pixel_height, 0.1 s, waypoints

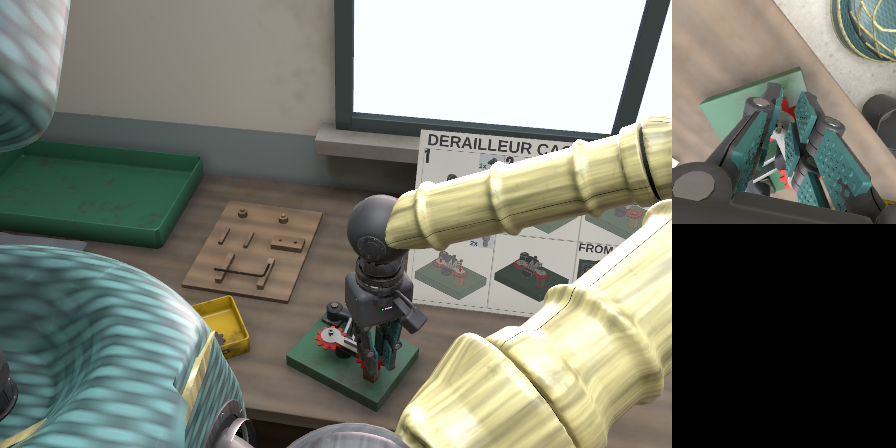R 52 800 706, 0 100 0, -94 0 -35, 15. Camera 897, -1 62 78, 100 1 0

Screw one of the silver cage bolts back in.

R377350098500473500500
